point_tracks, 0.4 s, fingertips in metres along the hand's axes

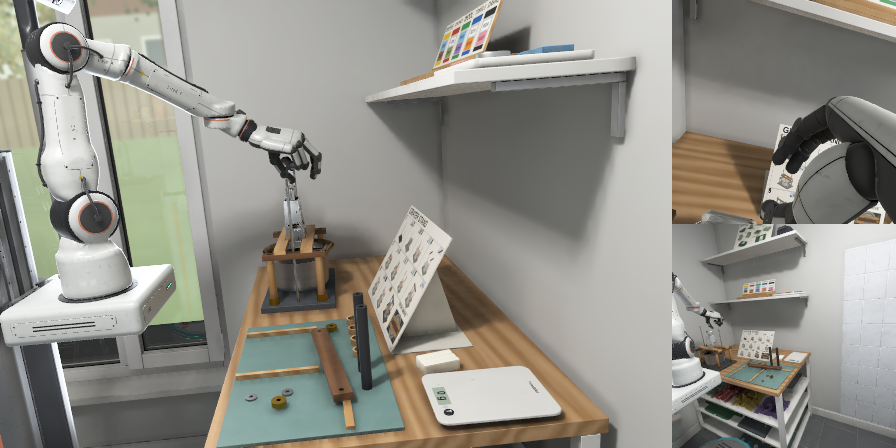R -102 -146 1494, 34 78 53, 94 -27 -22, 46, tips 22 34 176, 34 101 178, 9 102 178, -14 57 93, -31 56 84. Base. Camera 554, -8 -97 -21
0: (284.2, 138.6, 1.431)
1: (290.1, 176.9, 1.502)
2: (310.8, 170.4, 1.487)
3 thumb: (0.022, 0.034, 0.176)
4 index: (0.034, 0.101, 0.178)
5 middle: (0.009, 0.102, 0.178)
6 ring: (-0.014, 0.057, 0.093)
7 little: (-0.031, 0.056, 0.084)
base: (0.000, 0.000, 0.000)

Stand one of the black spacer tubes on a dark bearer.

0: (296.9, 138.4, 1.352)
1: (305.6, 178.8, 1.418)
2: (322.9, 175.1, 1.391)
3 thumb: (0.022, 0.038, 0.176)
4 index: (0.033, 0.095, 0.177)
5 middle: (0.009, 0.096, 0.177)
6 ring: (-0.014, 0.057, 0.094)
7 little: (-0.030, 0.056, 0.084)
